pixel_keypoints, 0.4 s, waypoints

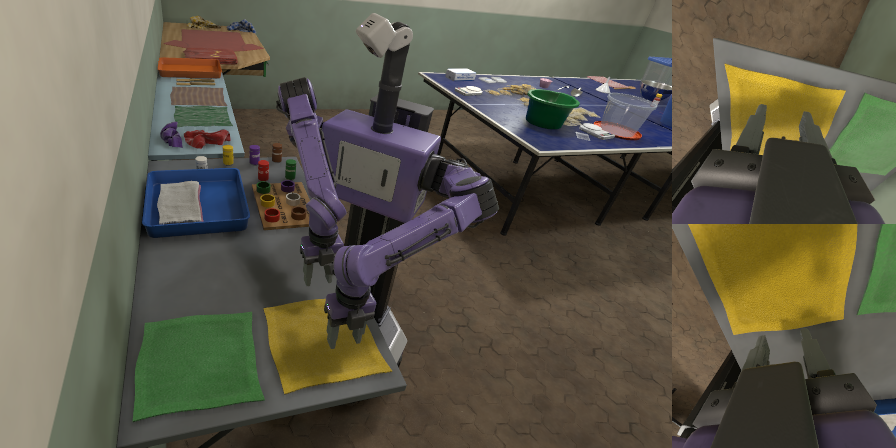R -46 138 1076, -11 82 56, -94 10 -33, 47. L 18 251 925, -11 82 57, -94 10 -33, 49. Base. Camera 1632, 11 -82 -57

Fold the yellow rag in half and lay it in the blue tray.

R479571563486617558463622560 L503660573484714569512706567 B500500500
